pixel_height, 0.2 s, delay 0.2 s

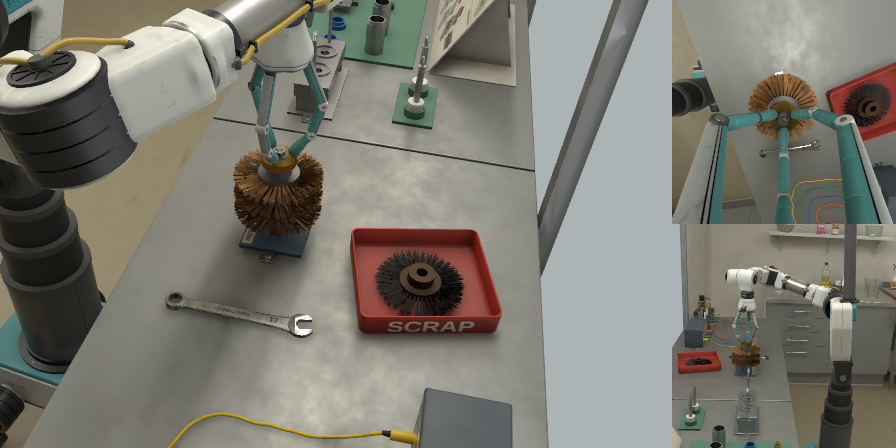R -40 602 819, 0 100 0, 64 0 -77, 24, tips 0 -19 199, 16 10 199, -16 9 199. Base. Camera 767, 5 67 74, 100 -7 0

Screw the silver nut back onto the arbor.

R279148165500493500498t500502500i498499500m502499500 B500500500
